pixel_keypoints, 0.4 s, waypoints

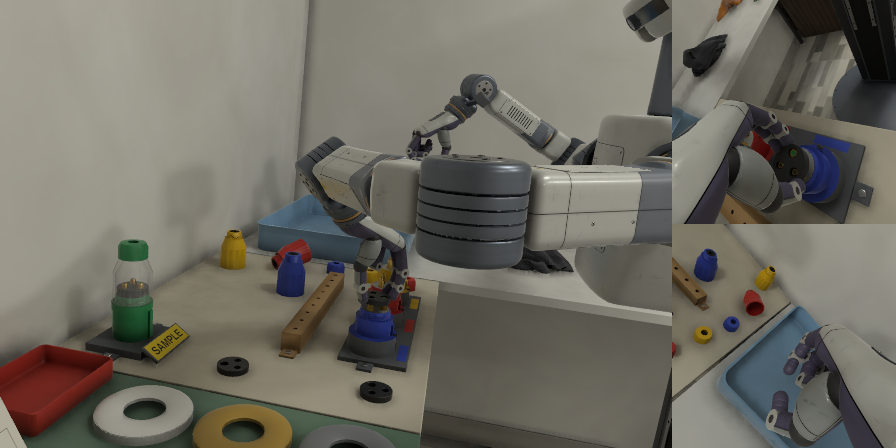R 217 -137 1356, -10 97 21, -99 -8 -8, 10, tips 17 29 106, 18 65 108, 7 44 74, -10 40 66, -21 40 59. L 65 108 885, -8 97 23, -81 7 -59, 38, tips 15 -20 124, 24 -73 126, 6 -74 125, -10 -42 56, -22 -42 51. Camera 1171, 9 -97 -21

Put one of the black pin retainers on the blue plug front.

Rt500500500i500500500m500500499r500500500l499500500 L547498502529610507550604497t502477495i499511498m500511497r500500500l501501501
